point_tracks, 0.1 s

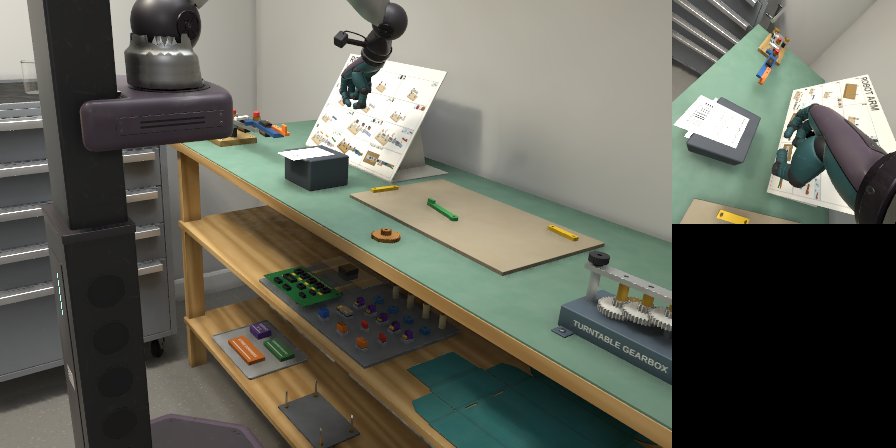R 40 -272 1478, -4 93 36, -46 -34 82, 9, tips 18 30 106, 18 64 108, 6 43 74, -10 40 66, -21 39 59. Base. Camera 1301, 4 -93 -36
0: (354.5, 56.7, 1.435)
1: (355.0, 109.8, 1.466)
2: (349.1, 107.5, 1.490)
3: (0.018, 0.030, 0.106)
4: (0.018, 0.064, 0.108)
5: (0.006, 0.043, 0.074)
6: (-0.010, 0.040, 0.066)
7: (-0.021, 0.039, 0.059)
base: (0.000, 0.000, 0.000)

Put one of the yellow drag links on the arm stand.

0: (377.7, 61.9, 1.389)
1: (377.7, 116.6, 1.420)
2: (371.2, 114.1, 1.444)
5: (0.006, 0.044, 0.075)
7: (-0.022, 0.039, 0.059)
